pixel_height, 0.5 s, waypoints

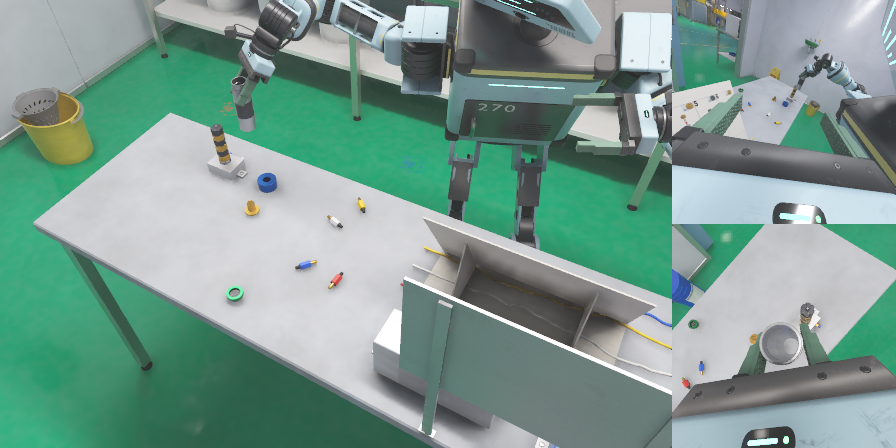R -287 810 1180, -56 79 -23, -37 1 93, 44. L 424 691 863, -98 7 18, 17 -14 98, 110. Camera 1073, -4 74 67, 100 6 0

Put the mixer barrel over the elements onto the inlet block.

R234082271501514500489 L581122381
